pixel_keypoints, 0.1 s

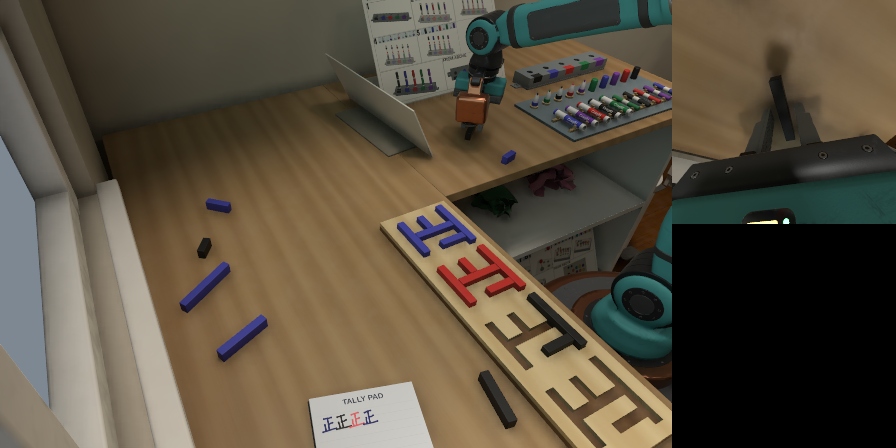R 341 -250 1229, 0 75 66, 91 26 -31, 30. Base. Camera 644, -1 -75 -66

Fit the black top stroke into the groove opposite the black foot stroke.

R643281500631348496638350504 B500500500
